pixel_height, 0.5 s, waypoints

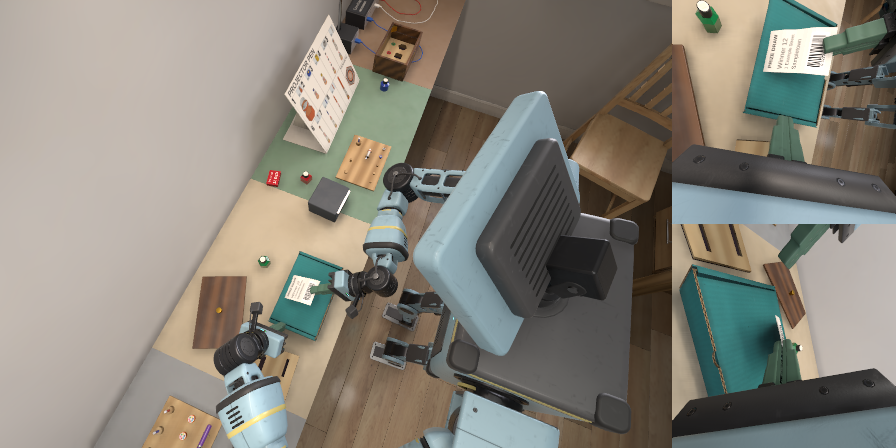R -32 952 173, -87 50 -3, -49 -85 19, 0. L -127 943 69, 32 88 34, 91 -20 -35, 0. Base. Camera 1098, 3 93 37, 100 -3 0

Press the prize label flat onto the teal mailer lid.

R320294109500500500501 L293294117500501507500 B500500500
